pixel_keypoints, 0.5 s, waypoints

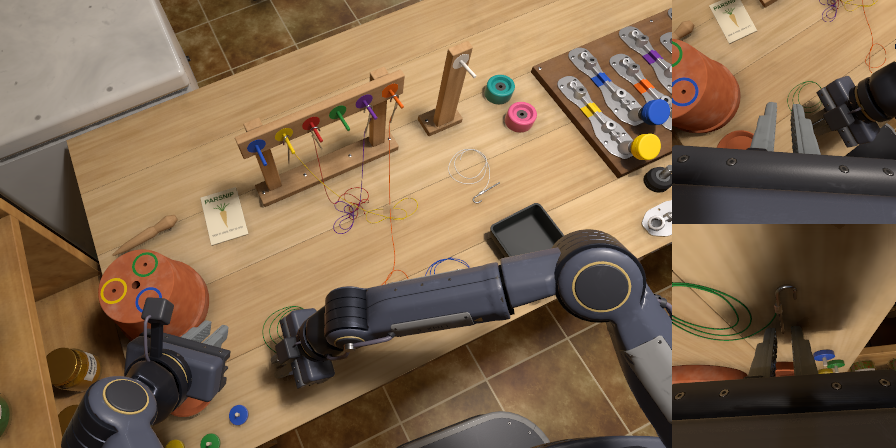R -95 242 845, -51 50 70, 30 87 -40, 15. L -171 150 683, 19 -18 96, 97 21 -15, 15. Camera 879, -6 -41 -91

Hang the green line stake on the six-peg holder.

R476671484442698482445715489 L332721500
